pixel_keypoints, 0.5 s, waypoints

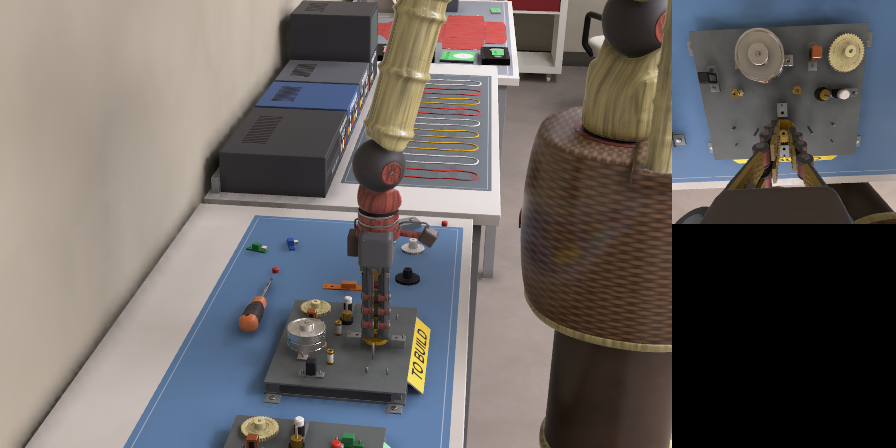R 66 164 1570, 0 91 41, 15 -40 90, 12. Base. Camera 847, 0 -91 -41

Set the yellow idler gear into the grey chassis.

R540559503538662504540650501 B500500500
